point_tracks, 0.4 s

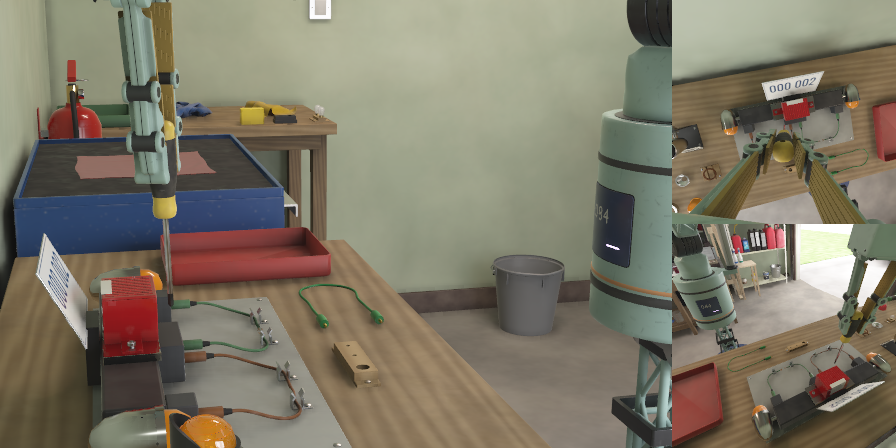R -183 -71 1008, 2 95 32, 10 -32 94, 32. Camera 434, 0 -97 -23
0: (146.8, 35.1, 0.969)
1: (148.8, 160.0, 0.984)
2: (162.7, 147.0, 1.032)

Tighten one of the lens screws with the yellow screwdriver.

0: (116.0, 52.4, 0.974)
1: (119.1, 173.7, 0.993)
2: (123.4, 170.0, 1.013)
